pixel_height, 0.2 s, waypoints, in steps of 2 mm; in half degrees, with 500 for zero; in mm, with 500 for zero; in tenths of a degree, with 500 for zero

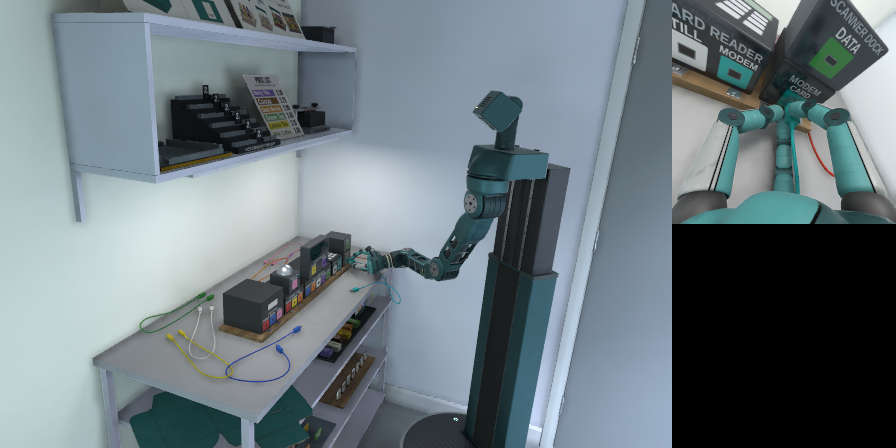R 104 792 1987, -82 23 52, 53 -6 85, 9, tips 0 -10 149, 13 8 152, -12 7 151. Base. Camera 1671, 1 30 95, 100 -4 0

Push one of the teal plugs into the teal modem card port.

R352262439499496500491i493496496m506496497 B500500500
